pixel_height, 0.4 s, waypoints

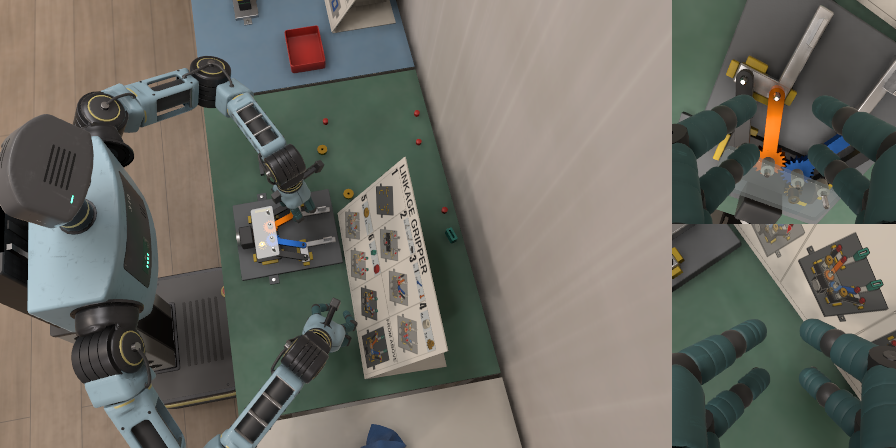R -21 1261 272, 24 82 52, 90 0 -43, 20, tips 19 -18 131, 19 18 131, -19 18 131, -19 -18 131. L -119 1284 555, 2 100 1, 61 0 -79, 34, tips 19 25 131, 19 -25 131, -19 -25 131, -19 25 131. Base. Camera 1371, -1 93 37, 100 2 0

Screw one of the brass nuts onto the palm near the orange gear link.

R335317110500500499501i500500500m500501500r500500500 L316192084503442498501t500500500i500500499m500500499r500500499 B500500500
